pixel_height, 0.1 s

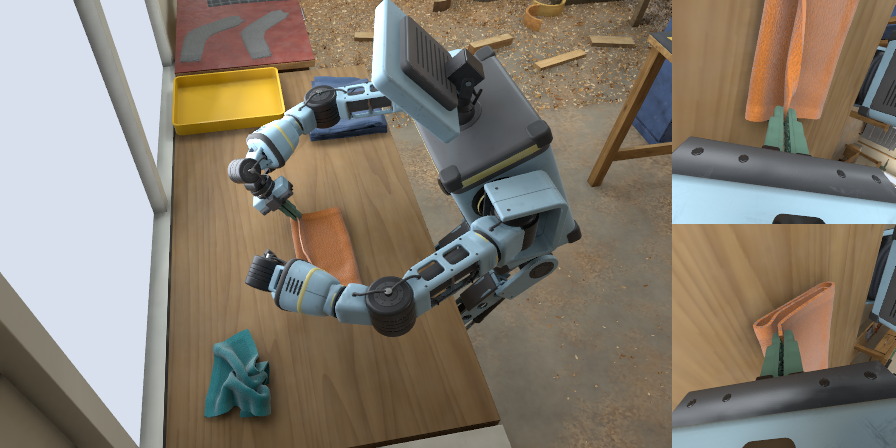R -116 1155 1049, 63 77 -7, 77 -61 17, 3. L -54 1154 792, 53 78 34, 77 -61 18, 4. Base. Camera 1198, 0 75 66, 100 0 0

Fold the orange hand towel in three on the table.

R292216037502500494499 L312289039501500494499
